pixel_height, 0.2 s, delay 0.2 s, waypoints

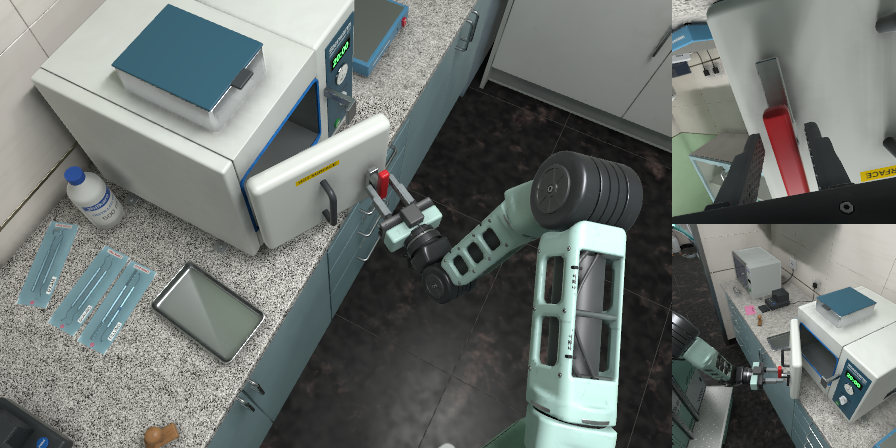R 79 947 540, -51 0 86, -86 -2 -51, 38. Camera 1147, -1 90 44, 100 1 0

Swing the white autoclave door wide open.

R391195200498483496500
